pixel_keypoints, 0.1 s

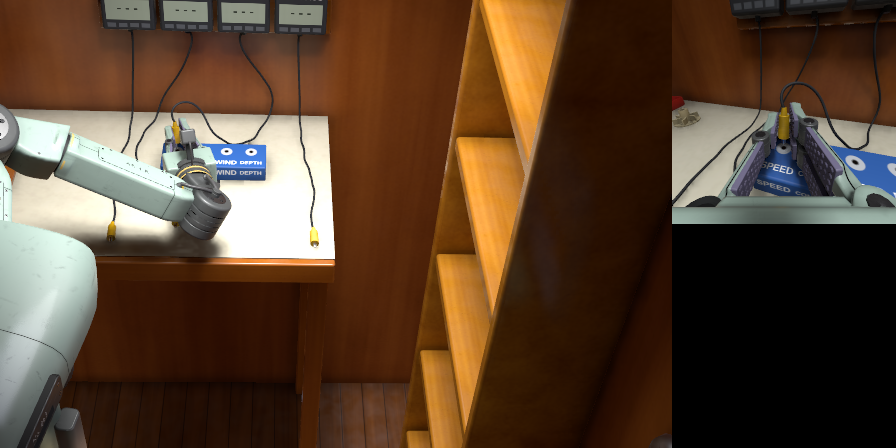R -286 -162 1831, -30 -58 76, 95 -16 26, 13. Camera 1206, 6 -74 -67

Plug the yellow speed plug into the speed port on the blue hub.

R354421502336368503347366501
